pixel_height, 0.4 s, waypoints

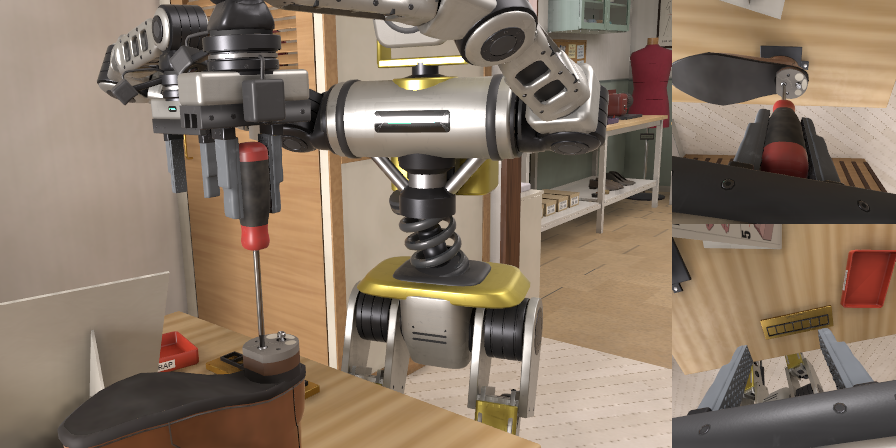R -200 137 908, 0 100 0, -73 0 69, 66. L -83 111 619, 0 100 0, 82 0 57, 29. Base. Camera 470, -1 21 98, 100 4 0

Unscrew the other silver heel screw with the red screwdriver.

R194185333 L251203357500394500471 B500500500
